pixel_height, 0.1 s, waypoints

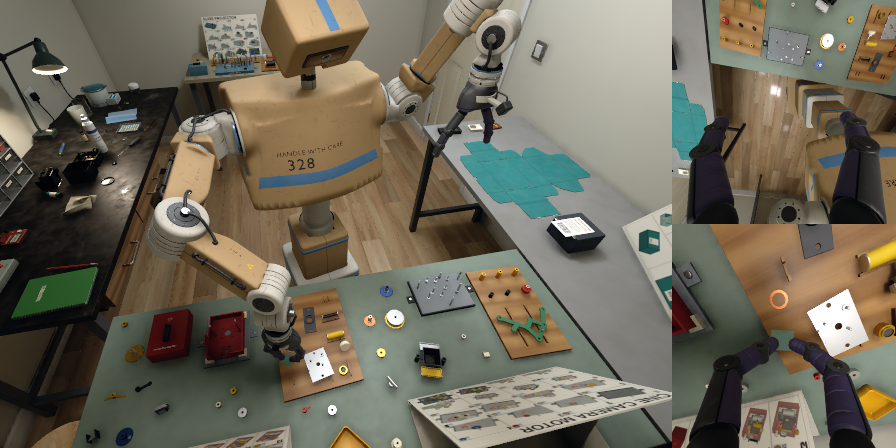R -134 828 334, 0 100 0, 98 0 -19, 11, tips 0 -14 146, 0 13 147. L 298 410 667, 0 100 0, -92 0 -40, 126, tips 0 75 146, 0 -74 147. Base. Camera 888, -1 71 70, 100 1 0

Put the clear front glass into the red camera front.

R281349080500511500489t500507497i500489496 L462144478500500500500 B500500500
